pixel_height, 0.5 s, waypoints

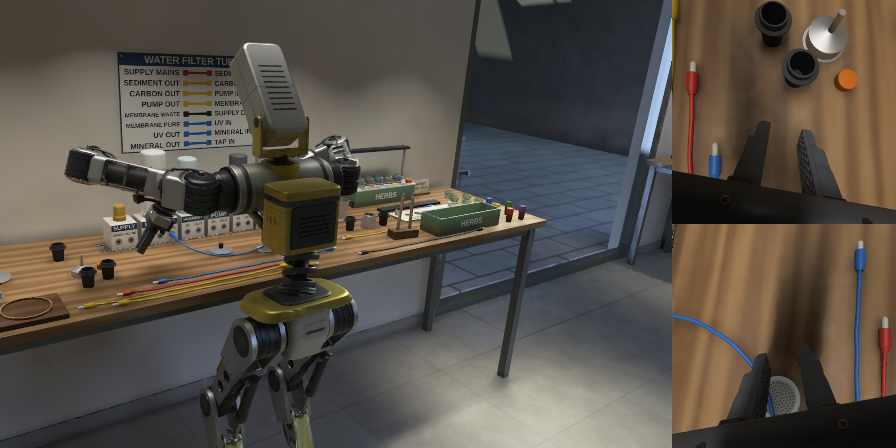R -144 639 1891, 31 86 40, 79 1 -61, 27. L -523 637 1606, -46 87 -20, -39 0 92, 27. Base. Camera 727, 2 31 95, 100 -7 0

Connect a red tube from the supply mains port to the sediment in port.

R282228089500527500500 L133252091500471500500 B500500500
